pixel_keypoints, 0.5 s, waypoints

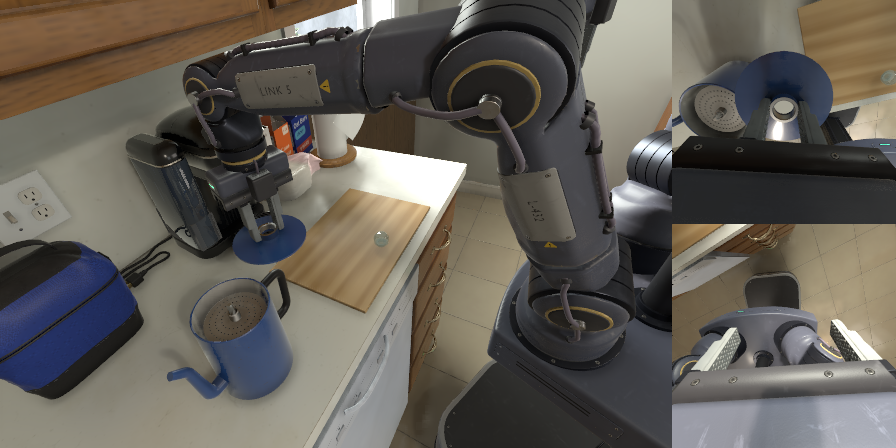R 421 -287 619, 11 78 62, 77 -46 44, 110. L -114 5 547, 11 78 62, 78 -46 43, 33. Base. Camera 549, -11 -78 -62

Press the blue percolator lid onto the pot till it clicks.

R747153500 L371472354406566363393577386 B500500500
